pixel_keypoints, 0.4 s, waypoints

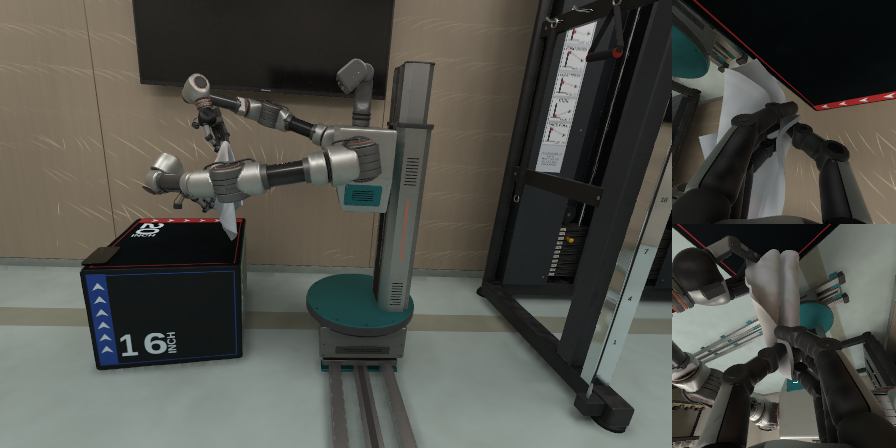R -442 -294 1328, 33 94 11, 41 -25 88, 0, tips 0 -5 145, 23 -1 144, 0 12 149, -23 0 145. L -498 -73 1350, 28 52 81, -89 -17 42, 0, tips 0 8 145, 23 6 144, 0 -10 148, -23 -1 144. Base. Camera 944, 6 -95 -29

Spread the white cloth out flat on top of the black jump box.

R380344549388388549392387548t500510494i500500500m500487495r500499500 L365421456377457453378457458t500488494i500500500m500509497r500501500 B500500500
